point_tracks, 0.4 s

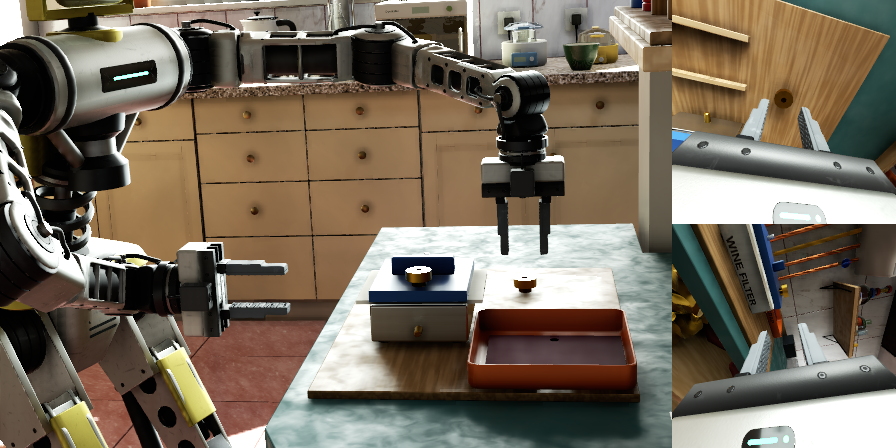R -72 81 1387, 98 -1 -19, -5 -97 -22, 40. L 261 29 1555, 6 97 23, 98 -2 -18, 42. Base. Camera 469, -6 -97 -22
0: (184.6, 288.2, 1.410)
1: (278.8, 311.3, 1.393)
2: (275.6, 264.8, 1.380)
10: (521.4, 158.9, 1.528)
11: (546.0, 243.8, 1.549)
12: (500.7, 244.4, 1.560)
base: (0.000, 0.000, 0.000)

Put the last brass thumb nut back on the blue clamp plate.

0: (184.5, 288.5, 1.410)
1: (278.7, 311.6, 1.394)
2: (275.5, 265.1, 1.381)
10: (521.7, 173.9, 1.531)
11: (546.3, 258.3, 1.553)
12: (501.0, 258.9, 1.564)
